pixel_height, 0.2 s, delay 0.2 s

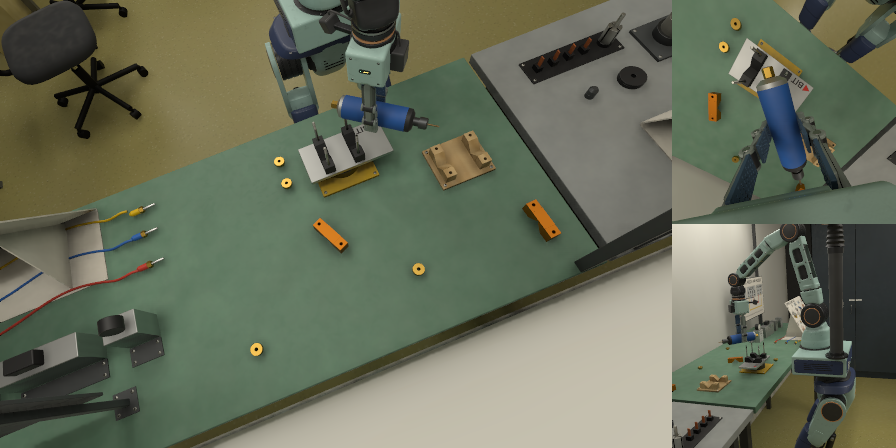R 12 596 458, 0 100 0, 32 0 95, 43. Base. Camera 789, -10 93 36, 99 11 0

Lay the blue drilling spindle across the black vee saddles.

R351109200500448500491 B500500500
